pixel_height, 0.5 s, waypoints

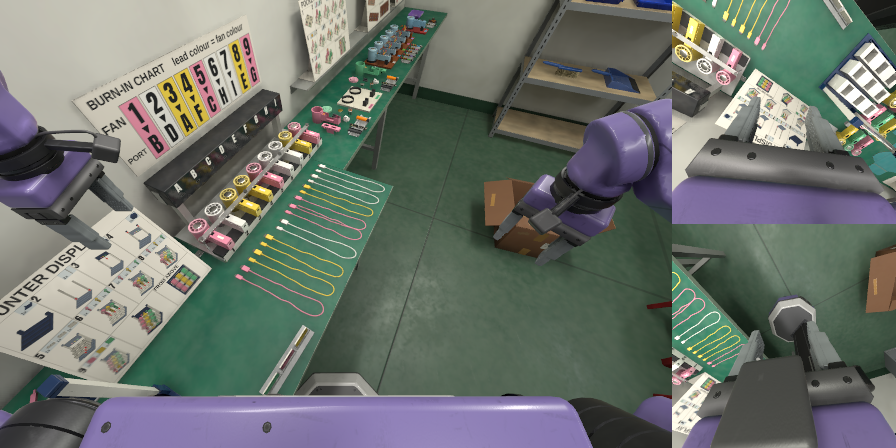R 330 389 234, 0 100 -1, 71 -1 -71, 64. L -360 328 236, 0 100 0, 0 0 -100, 64. Base. Head 0 54. Camera 760, 0 81 58, 100 0 0

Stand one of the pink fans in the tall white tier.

R523244373500500500500 L106223433500500500500 B366500500
